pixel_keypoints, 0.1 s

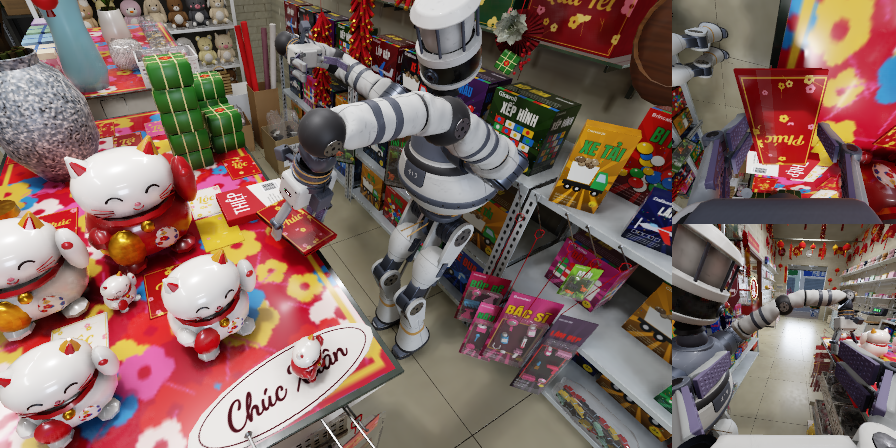R -22 -395 906, 55 60 -58, -83 30 -46, 120. L -76 -3 684, -24 55 80, -74 43 -52, 83. Camera 504, 1 -76 -65

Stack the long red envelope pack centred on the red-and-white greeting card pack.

R468249500512267500467275500 L471437500443511507477483494
